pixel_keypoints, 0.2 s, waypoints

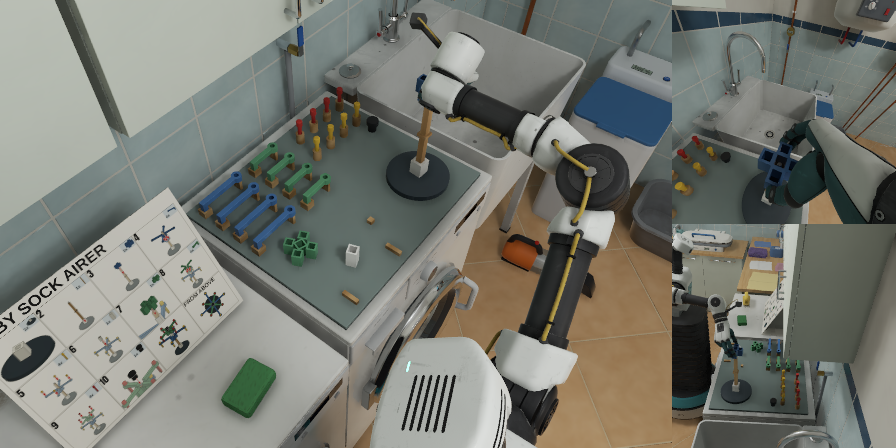R 208 -295 1184, -32 33 89, 66 -59 46, 62, tips 15 8 125, 24 86 126, 6 85 125, -10 43 56, -22 41 51. Base. Camera 1901, 0 -62 -79

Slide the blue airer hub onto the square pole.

R624250510586311512604288506t501512500i499495500m500493499r500500500l500500500 B500500500
